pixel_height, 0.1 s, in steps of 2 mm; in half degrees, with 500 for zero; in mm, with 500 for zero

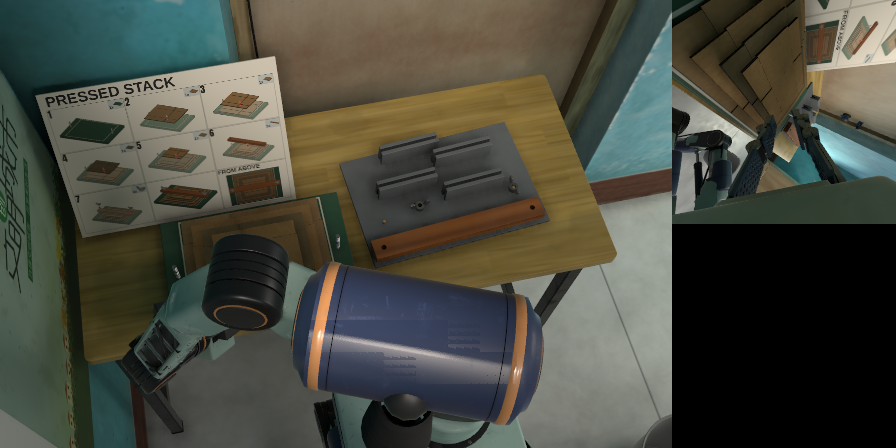R -127 1321 548, 51 53 68, -15 -72 68, 30. Camera 2163, 0 89 45, 100 0 0

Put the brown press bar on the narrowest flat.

R272273436479500495500
